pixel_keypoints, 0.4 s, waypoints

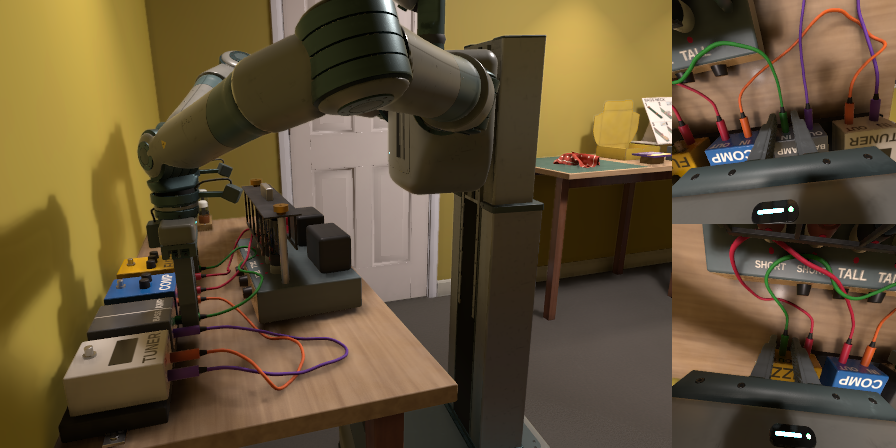R -295 89 952, 3 96 27, 26 25 -93, 27. L -232 146 738, 3 96 27, 27 25 -93, 27. Base. Camera 377, -3 -96 -26

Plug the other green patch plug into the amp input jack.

R349470496356549499356561493 L345516496353634493353614499 B500500500
